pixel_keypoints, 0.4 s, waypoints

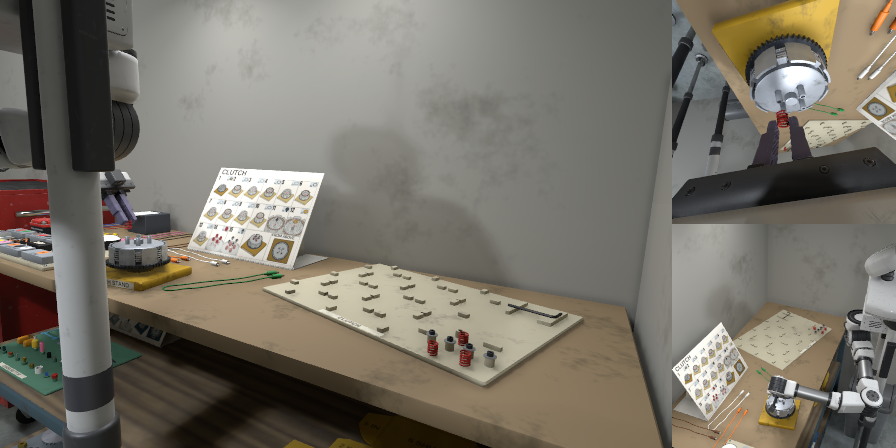R -497 -13 1006, 55 83 -11, 37 -11 92, 16. Base. Camera 299, 4 -99 -14

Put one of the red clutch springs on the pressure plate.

R266434501286497505296494498 B500500500
